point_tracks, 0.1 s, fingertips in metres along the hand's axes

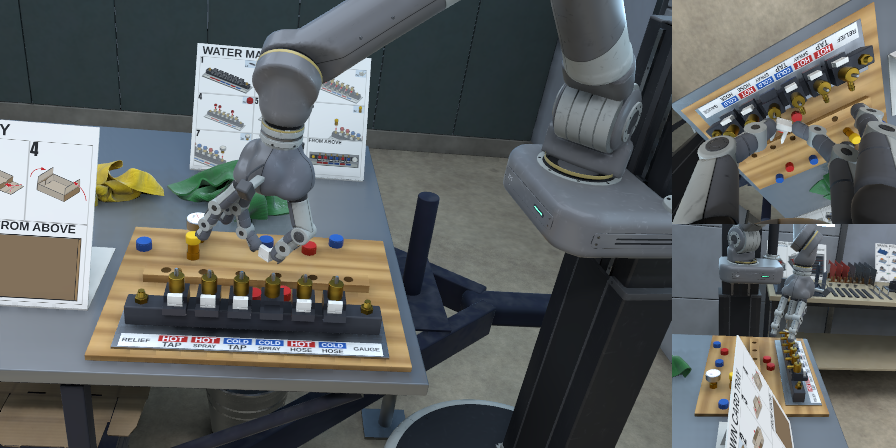R -106 30 1011, -17 83 53, -88 -37 30, 19, tips 0 -22 175, 30 96 176, 0 20 177, -30 95 176. Camera 707, 10 -86 -49
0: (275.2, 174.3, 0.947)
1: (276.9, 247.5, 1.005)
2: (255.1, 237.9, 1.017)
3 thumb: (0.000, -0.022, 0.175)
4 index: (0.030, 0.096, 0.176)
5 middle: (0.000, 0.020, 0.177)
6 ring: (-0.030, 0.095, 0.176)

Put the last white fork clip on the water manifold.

0: (281.2, 189.1, 0.922)
1: (278.8, 261.1, 0.983)
2: (262.4, 258.6, 0.981)
3 thumb: (0.000, -0.014, 0.173)
4 index: (0.030, 0.095, 0.176)
5 middle: (0.000, 0.008, 0.173)
6 ring: (-0.030, 0.095, 0.177)
